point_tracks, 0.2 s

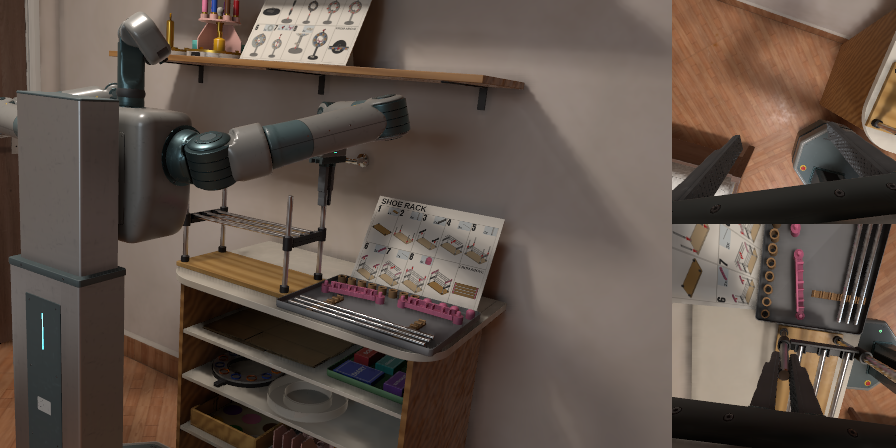R -35 -68 1830, -9 97 22, -54 14 -83, 15. L -730 -166 2013, -9 97 22, 99 11 -11, 128. Base. Camera 602, 8 -97 -22
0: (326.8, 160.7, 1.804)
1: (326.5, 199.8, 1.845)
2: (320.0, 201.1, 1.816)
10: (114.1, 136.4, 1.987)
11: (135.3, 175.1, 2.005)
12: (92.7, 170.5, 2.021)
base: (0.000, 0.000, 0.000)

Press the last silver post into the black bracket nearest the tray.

0: (326.6, 163.3, 1.805)
1: (328.6, 202.0, 1.854)
2: (318.3, 204.1, 1.808)
10: (114.1, 136.4, 1.986)
11: (135.2, 175.1, 2.005)
12: (92.7, 170.6, 2.020)
